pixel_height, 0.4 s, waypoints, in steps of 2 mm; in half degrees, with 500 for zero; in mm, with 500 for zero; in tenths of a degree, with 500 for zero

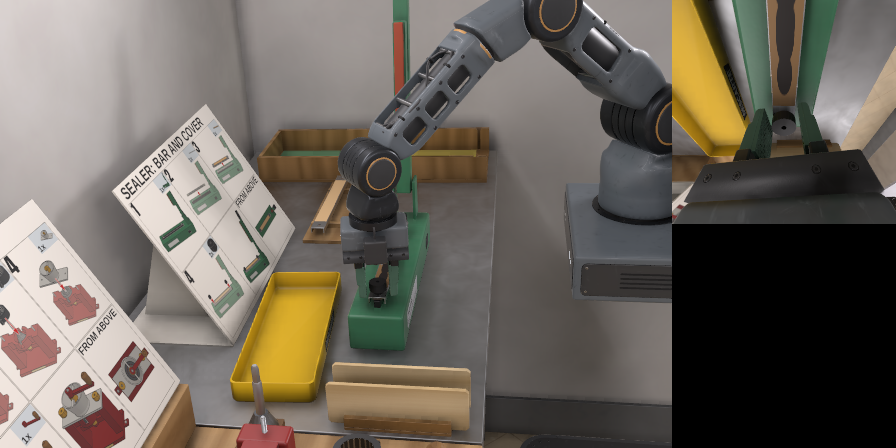R 16 610 1091, 1 100 0, 100 -1 0, 34. Base. Camera 1559, -3 42 91, 100 8 0

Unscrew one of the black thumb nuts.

R377282475501595500500 B500500500
